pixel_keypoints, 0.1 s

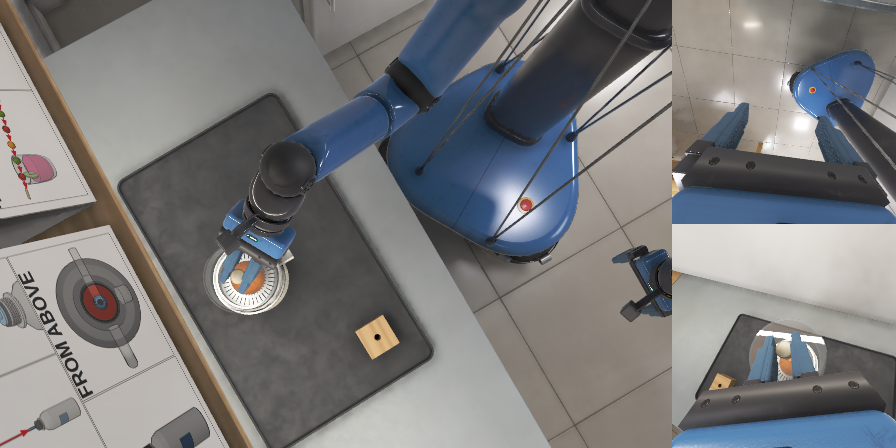R -151 83 1077, -39 70 60, -86 -51 4, 22. L 552 109 1297, -2 13 99, -46 -88 11, 94. Base. Camera 1354, 1 -10 -99

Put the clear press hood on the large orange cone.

R426497505409587505392570504 L827581500 B500500500
